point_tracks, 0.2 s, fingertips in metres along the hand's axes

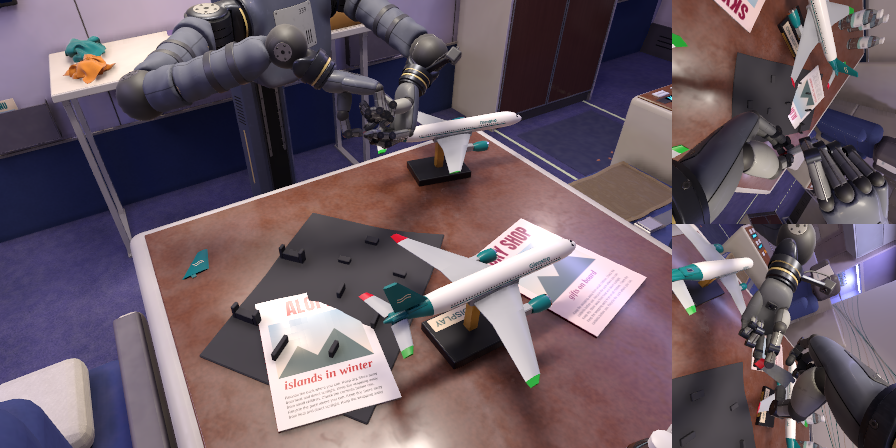R 70 -169 932, 31 91 27, 93 -34 8, 20, tips 17 22 107, 17 71 107, 6 43 74, -10 40 64, -22 39 57. L 69 -181 965, -85 37 -38, -31 -92 -22, 0, tips 15 -39 124, 23 -53 125, 7 -52 124, -10 -42 56, -22 -41 51. Base. Camera 1444, -7 -78 -62
0: (352.8, 69.9, 0.900)
1: (362.1, 136.7, 0.930)
2: (381.9, 129.7, 0.934)
3 thumb: (0.017, 0.022, 0.107)
4 index: (0.017, 0.071, 0.107)
5 middle: (0.006, 0.043, 0.074)
6 ring: (-0.010, 0.040, 0.064)
7 little: (-0.022, 0.039, 0.057)
10: (418.7, 112.3, 1.010)
11: (369.0, 125.2, 0.963)
12: (372.0, 135.1, 0.967)
13 thumb: (0.015, -0.039, 0.124)
14 index: (0.023, -0.053, 0.125)
15 middle: (0.007, -0.052, 0.124)
16 ring: (-0.010, -0.042, 0.056)
17 little: (-0.022, -0.041, 0.051)
base: (0.000, 0.000, 0.000)

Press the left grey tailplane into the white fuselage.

0: (351.0, 63.7, 0.897)
1: (360.4, 130.9, 0.927)
2: (380.3, 123.9, 0.931)
4 index: (0.017, 0.071, 0.108)
6 ring: (-0.010, 0.040, 0.065)
7 little: (-0.021, 0.039, 0.059)
10: (418.7, 112.3, 1.010)
11: (369.0, 125.1, 0.963)
12: (372.0, 135.0, 0.967)
13 thumb: (0.016, -0.056, 0.117)
14 index: (0.022, -0.044, 0.122)
15 middle: (0.005, -0.045, 0.120)
17 little: (-0.021, -0.041, 0.052)
